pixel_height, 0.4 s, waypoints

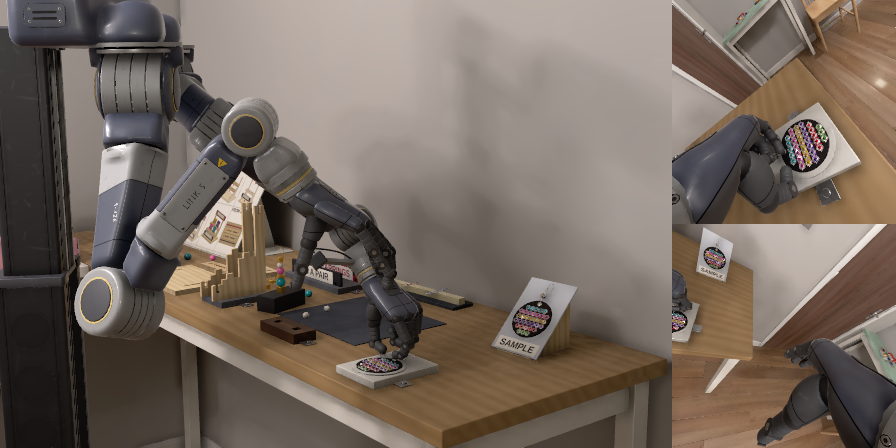R 2 296 1213, 0 100 0, 99 0 11, 96, tips 15 -12 123, 21 106 124, 4 106 125, -13 107 122, -28 104 102. L 84 510 1522, 0 100 0, -62 0 78, 9, tips 17 -30 106, 18 -64 108, 7 -43 74, -10 -40 66, -22 -39 59. Base. Camera 528, 0 18 98, 100 2 0

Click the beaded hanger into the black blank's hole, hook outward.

R340279232 L389363007501500501499t500500500i500500500m500500500r500500499l500500500 B500500500
